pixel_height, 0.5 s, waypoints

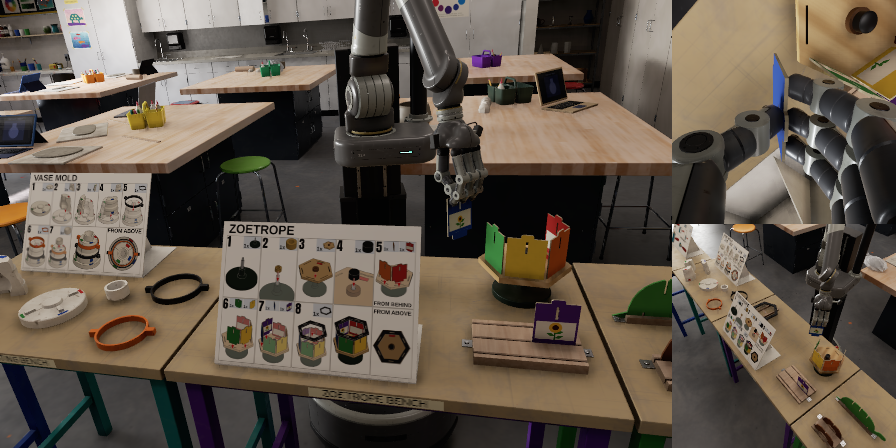R 267 433 1114, 10 97 -20, 54 -22 -81, 0, tips 0 -11 176, 30 9 178, 0 10 178, -30 10 178. Base. Camera 673, -3 40 91, 100 7 0

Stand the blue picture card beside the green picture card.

R482196221511485503500t500513494i500493496m500493497r500493497 B500500500
